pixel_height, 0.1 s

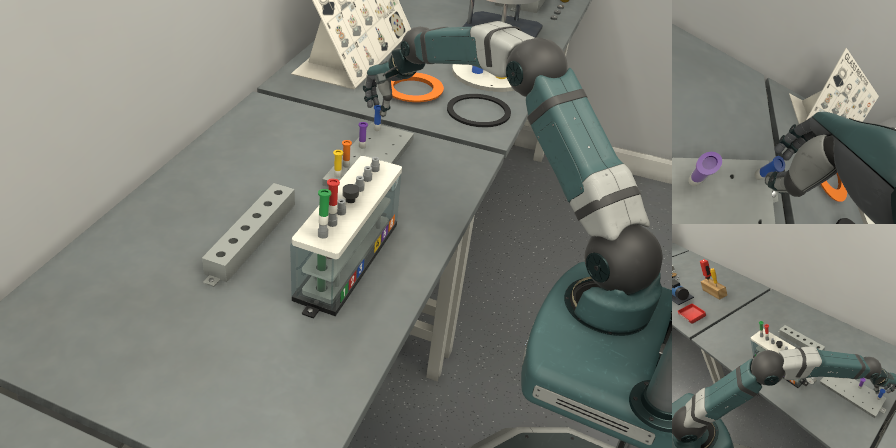R 115 856 1545, -2 100 5, -47 -5 88, 29, tips 15 25 124, 24 69 125, 6 69 125. Base. Camera 938, 1 62 79, 100 -2 0

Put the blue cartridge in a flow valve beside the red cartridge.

R377112063500500500499t499500500i500500500m500500500 B500500500
